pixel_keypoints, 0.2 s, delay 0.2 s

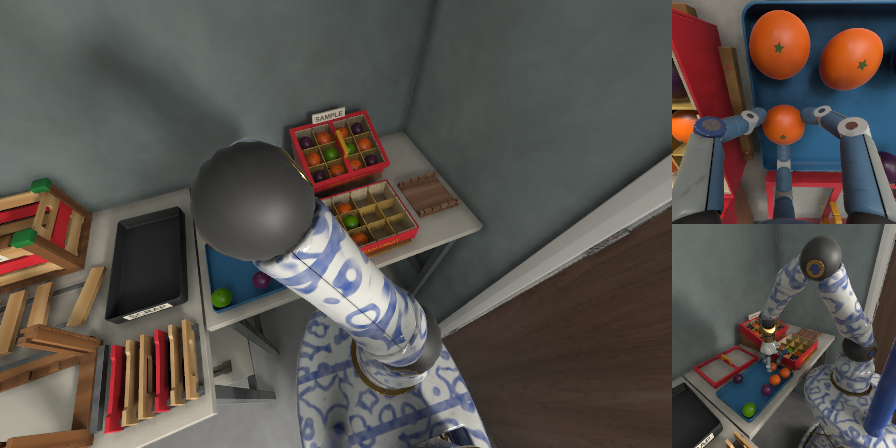R -106 43 737, 0 56 83, -99 -12 8, 45, tips 0 -31 146, 26 14 146, -26 15 146. Base. Head -16 56. Camera 672, 0 -56 -83

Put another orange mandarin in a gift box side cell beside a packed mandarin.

R455469447470511455452508454t500507498i490494496m508496497 B500500500
